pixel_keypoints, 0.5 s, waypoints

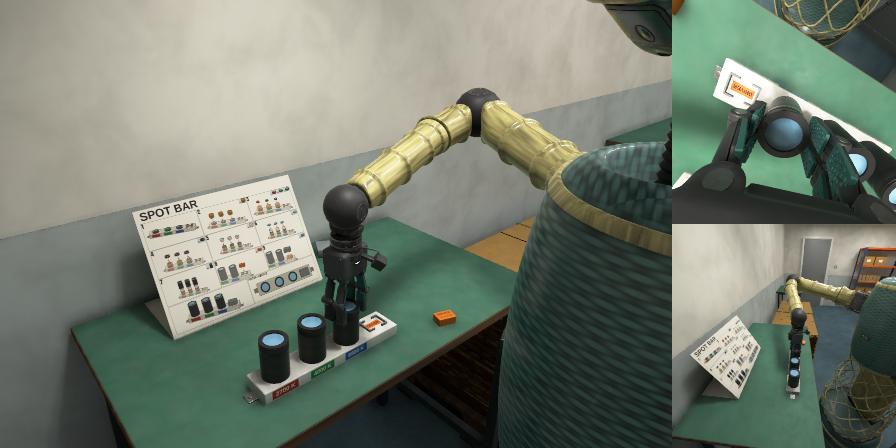R 21 177 1047, 1 91 42, -63 33 -70, 56. Base. Camera 1496, 0 -91 -41

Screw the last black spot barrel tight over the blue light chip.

R509549501525622476493623525 B500500500
